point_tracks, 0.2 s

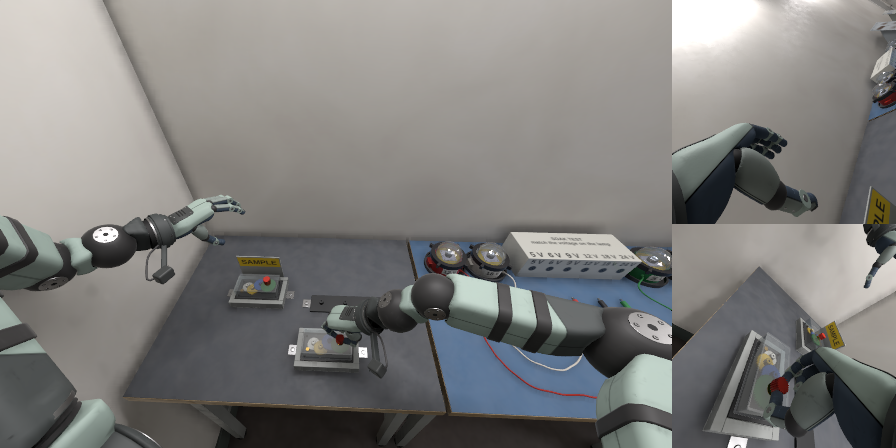R 9 257 569, -3 75 66, -90 -31 31, 7, tips 15 25 90, 15 51 91, 5 38 54, -8 36 48. L -233 4 557, 43 26 86, -51 86 -1, 67, tips 12 1 104, 17 -79 105, 3 -79 105, -11 -79 102. Base. Camera 630, 0 -75 -66
0: (341.4, 309.3, 0.490)
1: (344.5, 340.3, 0.565)
2: (333.8, 335.0, 0.573)
3: (0.015, 0.025, 0.090)
4: (0.015, 0.051, 0.091)
5: (0.005, 0.038, 0.054)
6: (-0.008, 0.036, 0.048)
10: (175.9, 207.6, 0.453)
11: (218.8, 242.0, 0.556)
12: (239.2, 207.8, 0.557)
13: (0.012, 0.001, 0.104)
14: (0.017, -0.079, 0.105)
15: (0.003, -0.079, 0.105)
16: (-0.011, -0.079, 0.102)
base: (0.000, 0.000, 0.000)

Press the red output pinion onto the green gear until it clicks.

0: (340.7, 312.2, 0.496)
1: (342.9, 342.1, 0.571)
2: (334.9, 338.2, 0.578)
3: (0.017, 0.048, 0.077)
4: (0.020, 0.031, 0.077)
6: (-0.008, 0.037, 0.047)
10: (176.1, 207.4, 0.454)
11: (218.9, 241.7, 0.557)
12: (239.2, 207.8, 0.558)
13: (0.012, 0.000, 0.104)
